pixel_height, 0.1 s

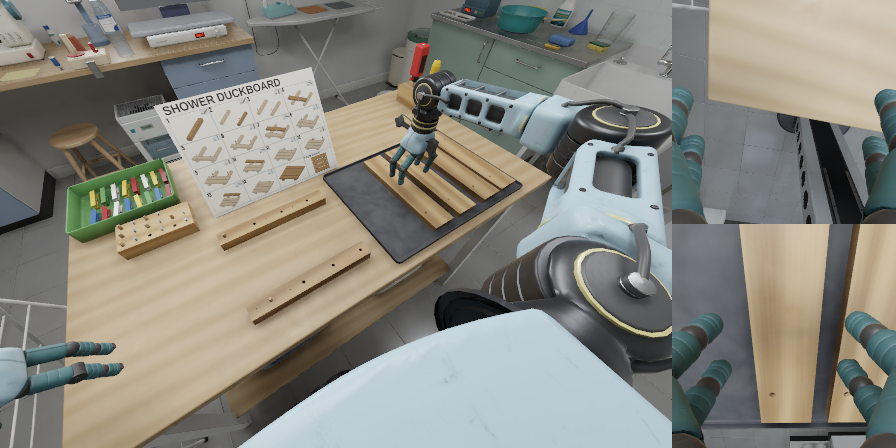R 211 464 546, 0 100 0, 85 0 53, 77, tips 19 -47 131, 19 47 131, -19 47 131, -19 -47 131. L -377 400 14, 0 100 0, 72 0 69, 112, tips 19 66 131, 19 -66 131, -19 -66 131, -19 66 131. Base. Head -32 53. Camera 554, 0 80 61, 100 0 0

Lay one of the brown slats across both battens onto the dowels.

R406177062500500500501t500500500i500500500m500500500r500500500 L052396154500500500500 B500500500
